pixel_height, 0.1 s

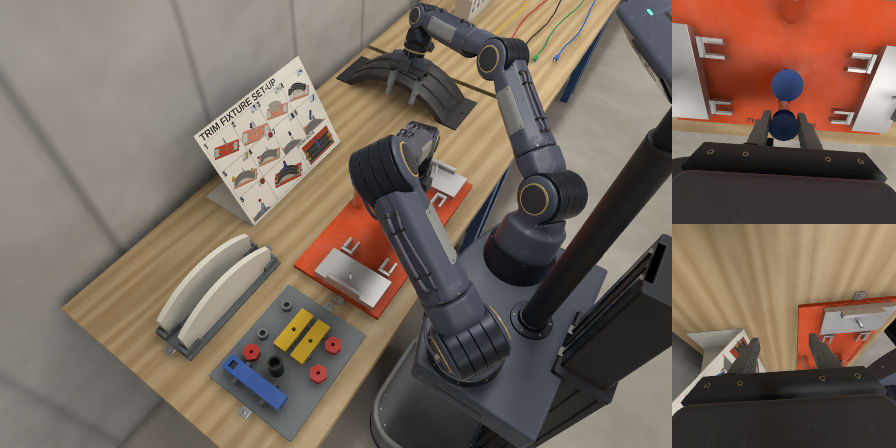R 188 886 1139, -24 90 -35, 81 -1 -58, 70. L 179 925 750, 0 100 0, 58 0 81, 37. Base. Camera 1046, -1 80 60, 100 1 0

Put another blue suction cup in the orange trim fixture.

R399094161 L407204116500500500463 B500500500
